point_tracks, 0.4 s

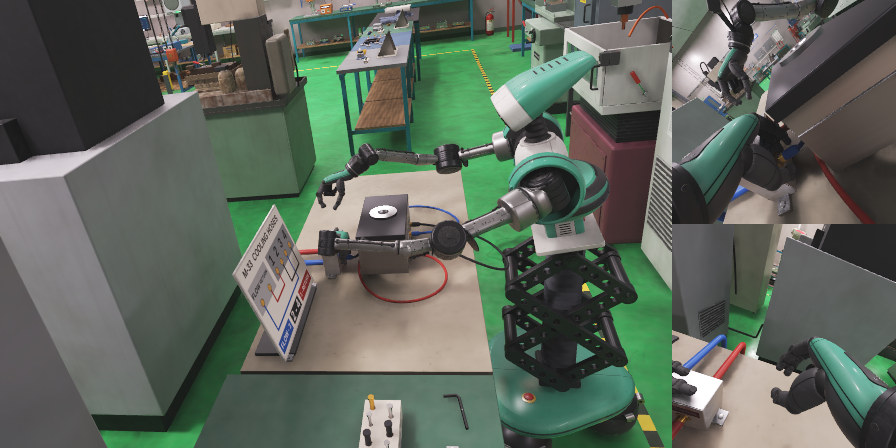R -23 -65 1778, -16 97 19, -97 -19 18, 26, tips 15 26 124, 24 67 125, 6 67 125, -10 40 66, -21 39 60. L 30 105 1627, 16 67 73, -8 74 -67, 27, tips 14 -27 123, 24 -72 127, 4 -66 126, -18 -146 96, -38 -123 85. Base. Camera 880, -14 -88 -45
0: (333.7, 170.1, 1.756)
1: (334.7, 205.4, 1.774)
2: (322.0, 203.0, 1.782)
3: (0.015, 0.026, 0.124)
4: (0.024, 0.067, 0.125)
5: (0.006, 0.067, 0.125)
6: (-0.010, 0.040, 0.066)
7: (-0.021, 0.039, 0.060)
10: (338.6, 231.3, 1.540)
11: (344.0, 261.9, 1.611)
12: (345.1, 250.3, 1.643)
13: (0.014, -0.027, 0.123)
14: (0.024, -0.072, 0.127)
15: (0.004, -0.066, 0.126)
16: (-0.018, -0.146, 0.096)
17: (-0.038, -0.123, 0.085)
base: (0.000, 0.000, 0.000)

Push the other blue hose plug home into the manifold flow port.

0: (333.6, 170.2, 1.756)
1: (334.6, 205.5, 1.775)
2: (321.9, 203.1, 1.783)
3: (0.016, 0.026, 0.124)
4: (0.025, 0.067, 0.125)
10: (342.4, 230.3, 1.540)
11: (348.3, 260.8, 1.611)
12: (349.2, 249.2, 1.643)
13: (0.014, -0.026, 0.123)
15: (0.006, -0.067, 0.128)
16: (-0.018, -0.147, 0.095)
